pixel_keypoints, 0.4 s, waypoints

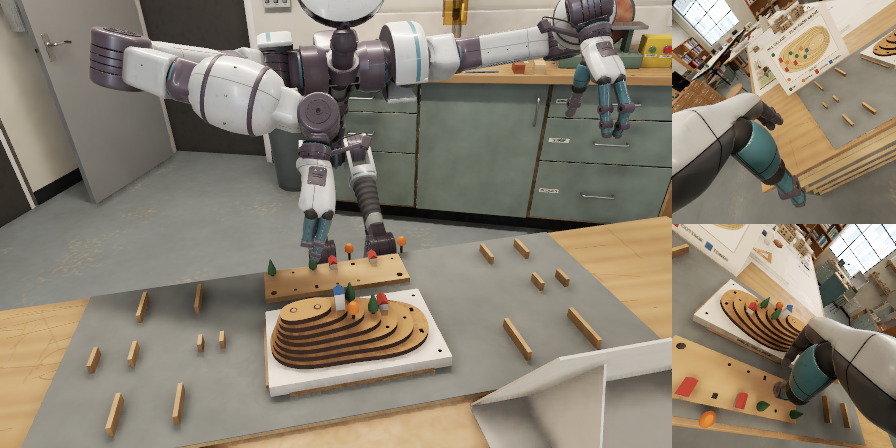R -40 44 911, -11 86 50, -3 50 -87, 17, tips 21 32 153, 23 84 155, 9 55 93. L 562 -231 1014, 6 86 51, -15 -50 85, 119, tips 21 14 152, 30 -130 154, 6 -130 154. Base. Camera 1393, -6 -86 -51

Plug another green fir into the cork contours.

R473455555469522556466539553t500500500i500500500m500500500 L764259500733330500772358500
